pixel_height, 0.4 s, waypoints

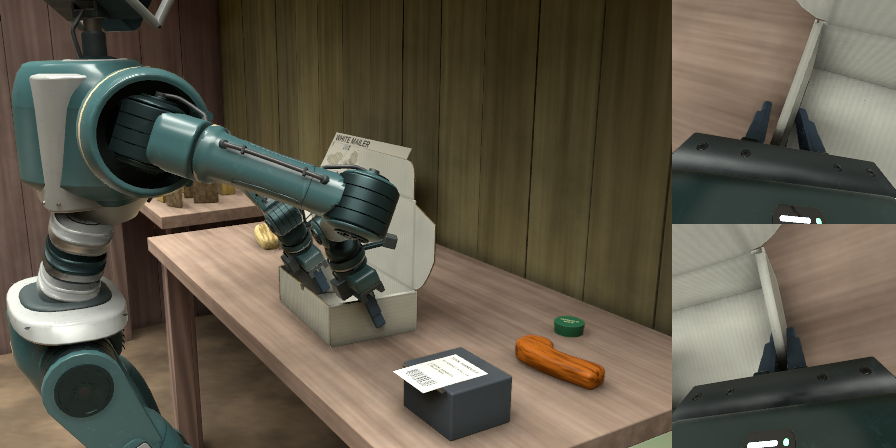R 68 504 1249, 38 91 18, 41 1 -91, 9. L -45 511 1492, 31 82 48, 53 27 -80, 35. Base. Camera 543, 0 25 97, 100 1 0

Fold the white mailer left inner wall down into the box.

R376321034500500501498 L317287011501499502499 B500500500
